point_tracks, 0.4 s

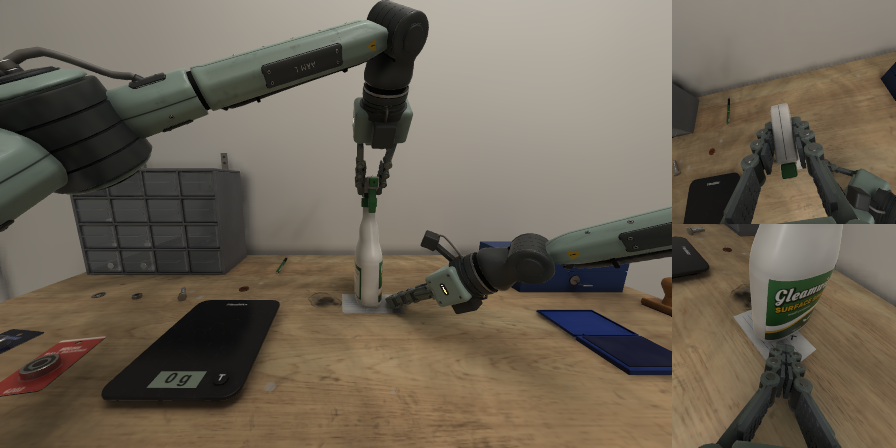R 125 160 467, -54 47 70, 74 -12 66, 0. L 70 -81 461, 0 60 80, 100 0 0, 24. Camera 263, 0 -98 -18
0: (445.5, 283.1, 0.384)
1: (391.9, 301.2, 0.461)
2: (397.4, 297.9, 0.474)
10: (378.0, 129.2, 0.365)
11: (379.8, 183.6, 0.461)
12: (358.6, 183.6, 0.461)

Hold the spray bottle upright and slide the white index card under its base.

0: (444.3, 286.6, 0.388)
1: (391.7, 304.9, 0.464)
2: (397.3, 301.4, 0.477)
10: (377.8, 131.3, 0.367)
11: (383.7, 185.1, 0.463)
12: (354.4, 185.0, 0.463)
